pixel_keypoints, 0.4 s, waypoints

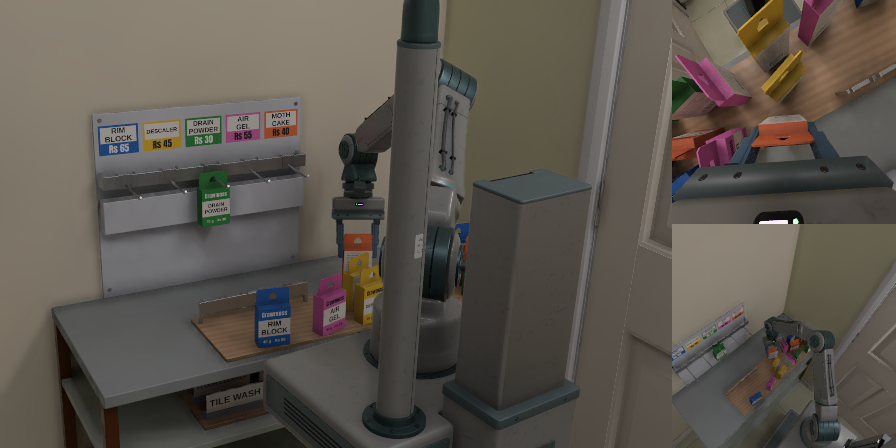R 47 61 1915, -1 100 9, -100 0 -9, 62. Base. Camera 818, 3 -94 -34

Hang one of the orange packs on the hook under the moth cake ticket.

R517431490522517480494505506 B500500500
